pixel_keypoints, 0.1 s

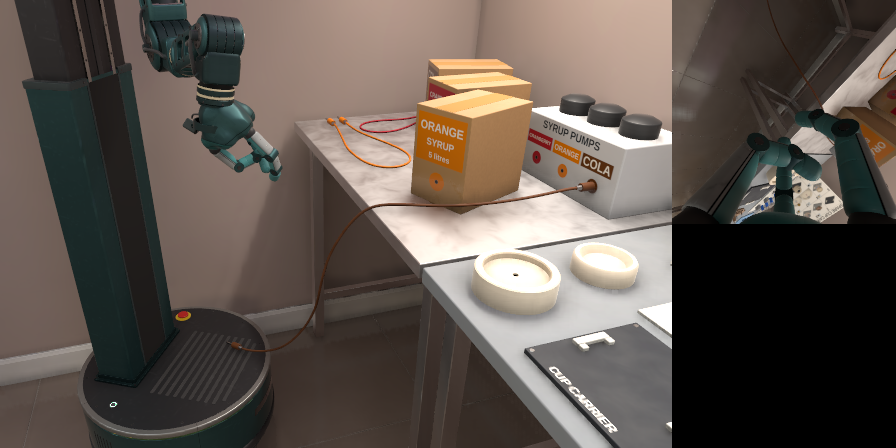R -131 -89 951, 45 66 60, 77 -63 12, 35, tips 0 30 106, 21 12 153, -21 12 152. Base. Camera 1290, 0 -89 -45

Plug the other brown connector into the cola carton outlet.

R389350505418439506439414502t500500500i500499500m500499500 B500500500
